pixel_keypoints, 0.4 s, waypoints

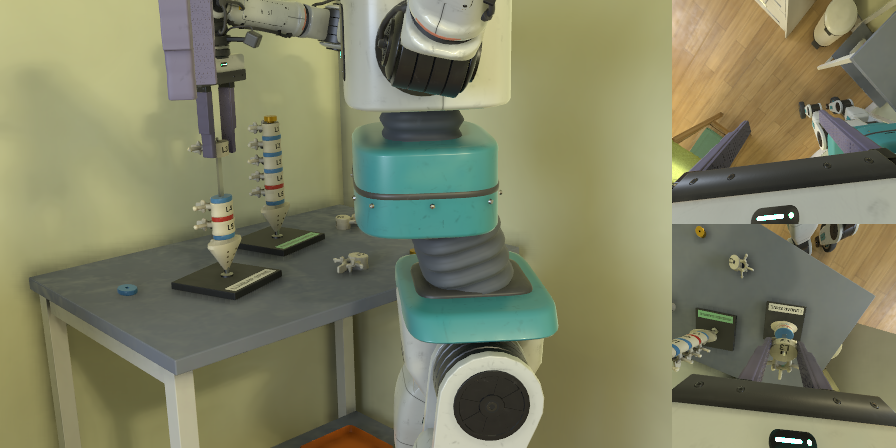R -213 -138 1597, 4 97 26, -51 24 -82, 46. L -137 -140 845, 4 97 26, 0 -26 97, 128. Base. Camera 1287, -4 -97 -26

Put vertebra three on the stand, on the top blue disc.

R380329508394422505376430511 L348114500 B500500500
